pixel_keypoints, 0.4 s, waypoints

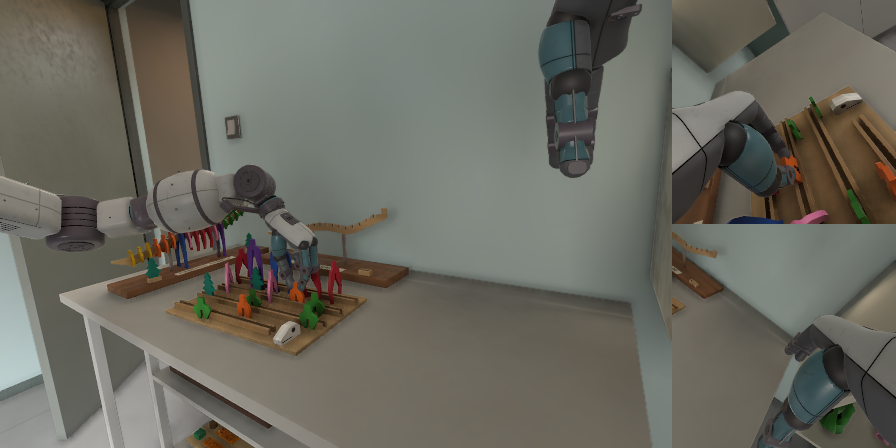R 234 -69 352, 6 98 18, 51 -19 84, 119, tips 21 -14 152, 30 130 154, 6 130 155. L -89 132 805, 5 98 18, -87 -4 48, 2, tips 21 -40 153, 24 -71 155, 9 -54 89. Base. Camera 338, -6 -98 -18

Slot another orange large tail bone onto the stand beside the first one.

R739201500 L455498497458575495462576499t501492498i501508497m500500494 B500500500
